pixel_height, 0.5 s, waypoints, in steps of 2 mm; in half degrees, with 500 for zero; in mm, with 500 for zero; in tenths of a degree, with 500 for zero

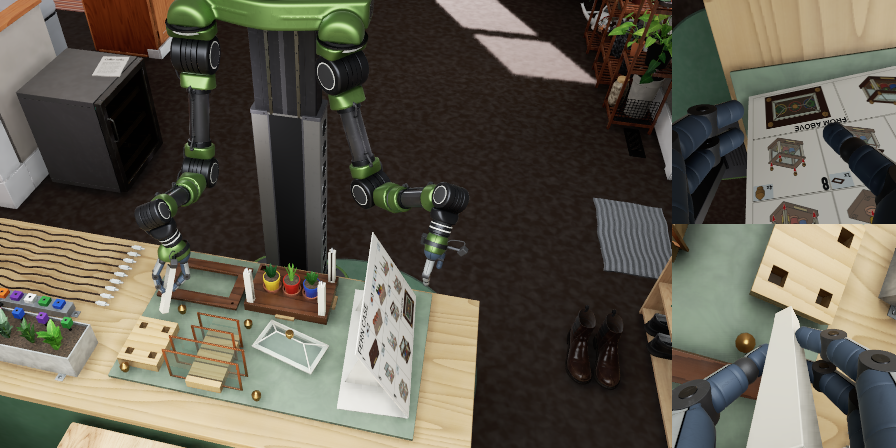R -473 1342 1135, -22 90 -36, -92 -32 -22, 9, tips 0 -14 144, 12 16 147, -12 9 144. L 284 1262 1128, 0 100 0, -44 0 -90, 59, tips 0 39 145, 12 -38 147, -12 -38 147. Base. Camera 2301, 1 69 72, 100 -1 0

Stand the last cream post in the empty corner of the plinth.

R187278474485430529491t500509496i500487495m500499500 L430271519500500500501t500499500i500500500m500500500 B500500500
